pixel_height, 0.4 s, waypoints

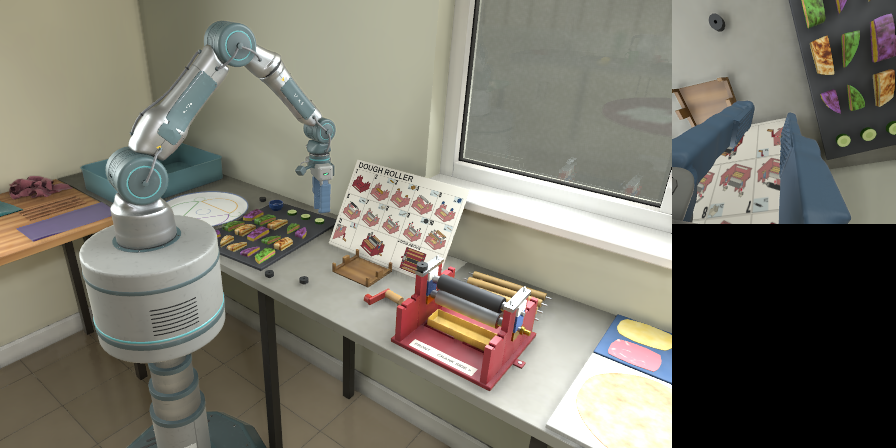R -53 675 1549, -1 100 -4, -35 3 94, 38. Base. Camera 838, 0 43 90, 100 0 0

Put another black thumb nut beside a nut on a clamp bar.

R305199149500447502500 B500500500
